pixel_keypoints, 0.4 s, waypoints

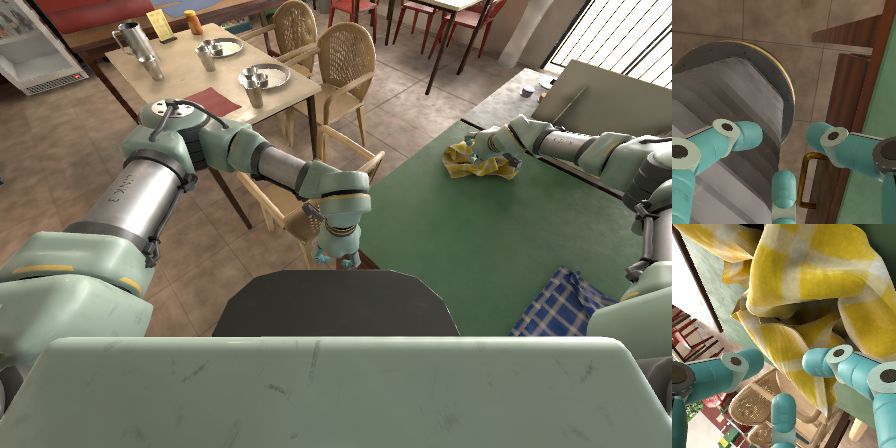R 473 -258 759, 17 -21 96, -93 30 23, 31, tips 0 -24 146, 20 12 145, -20 12 145. L 2 78 553, -4 52 85, 19 -83 52, 36, tips 0 26 147, 22 -13 147, -22 -13 147. Base. Head 0 58. Camera 1389, 0 -53 -85

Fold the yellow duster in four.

R649385543643386535623396538t500498501i502502502m498502502 L503510499502529503498563496i500500500m500500500 B500500500 E499499
